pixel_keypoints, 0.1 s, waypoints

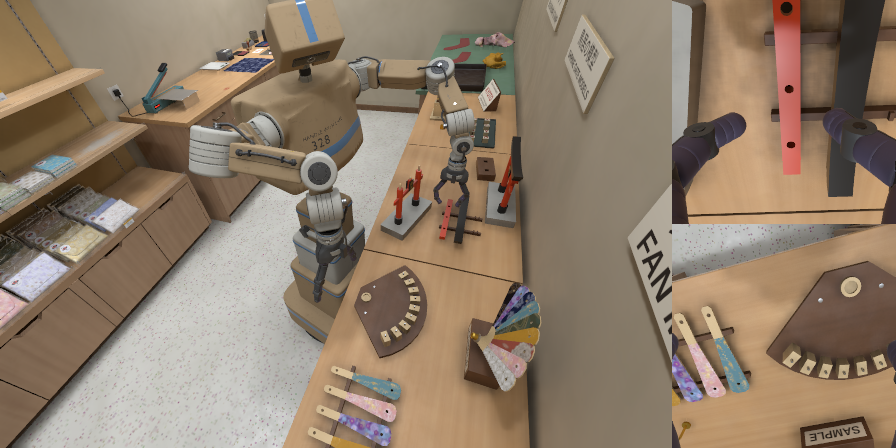R 1 131 779, 10 71 70, 61 -60 52, 126, tips 0 -74 146, 0 74 147. L 423 -83 1159, 5 77 63, 92 20 -33, 48, tips 0 33 146, 0 -32 147. Base. Camera 885, -10 -71 -70

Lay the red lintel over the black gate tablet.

R494529500 L617427504622471501601465505t500501500i500499500 B500501500
